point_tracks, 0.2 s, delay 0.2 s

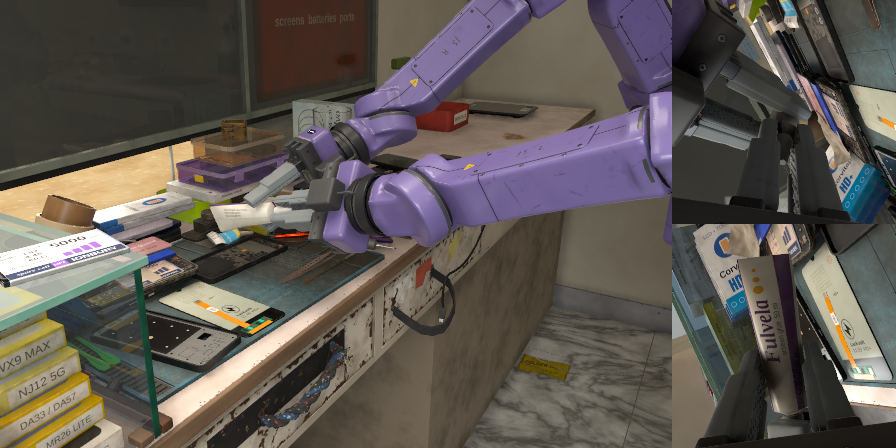R -93 -18 803, -77 59 -24, 45 77 46, 30. L -61 -15 774, -74 4 67, -22 93 -30, 13. Camera 378, 0 -94 -35
0: (334.7, 155.9, 0.832)
1: (252.9, 193.7, 0.792)
2: (272.4, 223.9, 0.815)
10: (360.7, 205.1, 0.694)
11: (282.6, 223.6, 0.769)
12: (289.0, 199.0, 0.779)

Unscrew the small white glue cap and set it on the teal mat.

0: (334.9, 155.5, 0.832)
1: (254.8, 196.2, 0.794)
2: (270.5, 220.5, 0.812)
10: (360.5, 202.3, 0.693)
11: (289.6, 215.3, 0.778)
12: (282.2, 201.8, 0.769)
